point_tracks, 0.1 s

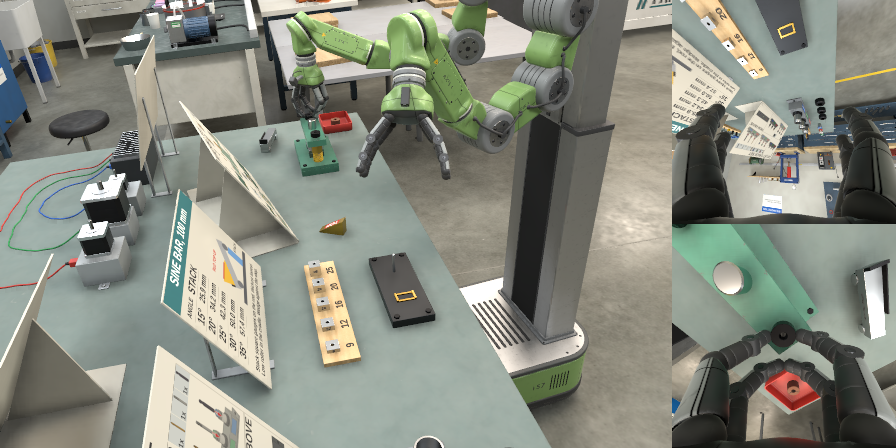R -75 -350 1706, 9 84 54, -88 -19 43, 25, tips 18 -21 146, 18 20 147, -18 7 142, -18 -7 142. L 121 -97 976, -7 99 -11, 97 5 -22, 126, tips 18 74 147, 18 -74 147, -18 -74 147, -18 74 147. Base. Camera 737, -8 -84 -54
0: (306.6, 72.8, 1.641)
1: (317.3, 111.4, 1.696)
2: (304.8, 110.0, 1.716)
3: (0.018, -0.021, 0.146)
4: (0.018, 0.020, 0.147)
5: (-0.018, 0.007, 0.142)
6: (-0.018, -0.007, 0.142)
10: (406.7, 103.3, 0.990)
11: (444.4, 169.4, 0.960)
12: (362.3, 167.3, 0.993)
13: (0.018, 0.074, 0.147)
14: (0.018, -0.074, 0.147)
15: (-0.018, -0.074, 0.147)
16: (-0.018, 0.074, 0.147)
base: (0.000, 0.000, 0.000)

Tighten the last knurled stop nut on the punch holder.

0: (306.5, 72.7, 1.641)
1: (317.7, 111.3, 1.696)
2: (304.3, 110.1, 1.715)
3: (0.018, -0.023, 0.145)
4: (0.018, 0.023, 0.146)
5: (-0.018, 0.009, 0.141)
6: (-0.018, -0.009, 0.141)
10: (406.6, 103.2, 0.990)
11: (444.2, 169.3, 0.960)
12: (362.2, 167.3, 0.993)
